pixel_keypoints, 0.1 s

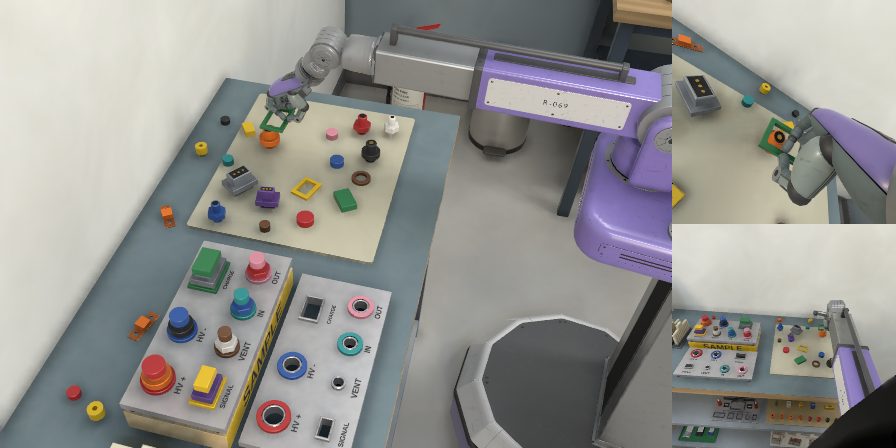R -109 -230 1593, 6 71 70, -90 -27 35, 0, tips 17 38 104, 20 55 103, 7 33 77, -8 29 70, -17 31 62. Base. Camera 1086, 1 -69 -72

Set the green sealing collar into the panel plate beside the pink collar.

R448293472460365473449361474t501503498i500498499m500500500r500500499l501500501 B500500500
